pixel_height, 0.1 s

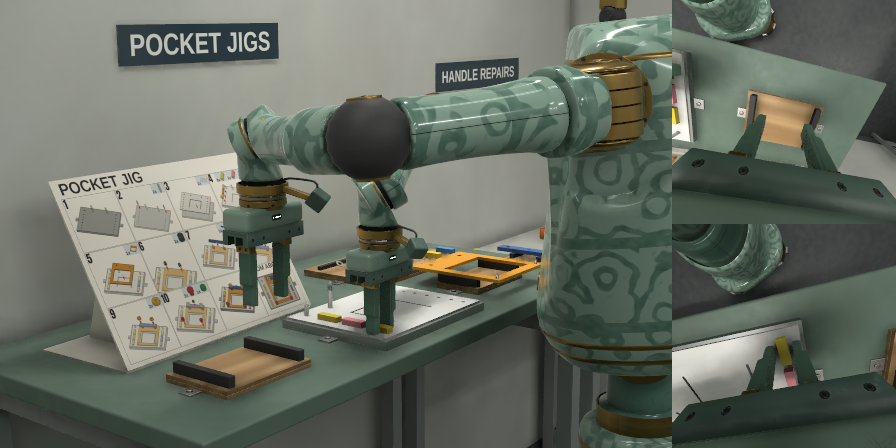R 60 448 1521, 0 100 1, -63 1 -78, 25. L -102 353 1357, 0 100 0, -63 0 -78, 50. Base. Camera 479, 0 19 98, 100 2 0

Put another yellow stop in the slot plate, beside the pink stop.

R379321032500500500505 L265291126
